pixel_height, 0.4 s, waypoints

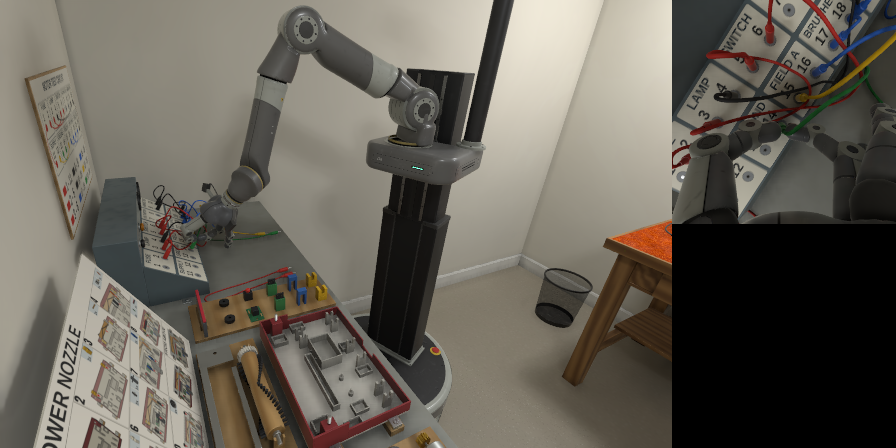R -396 529 955, -65 76 4, 47 36 81, 4, tips 0 -16 158, 30 114 165, 0 12 160, -30 114 165. Base. Camera 609, 3 43 90, 100 -6 0

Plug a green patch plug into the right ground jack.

R193243068500500500496t500519488i500487508m500472480r500487508
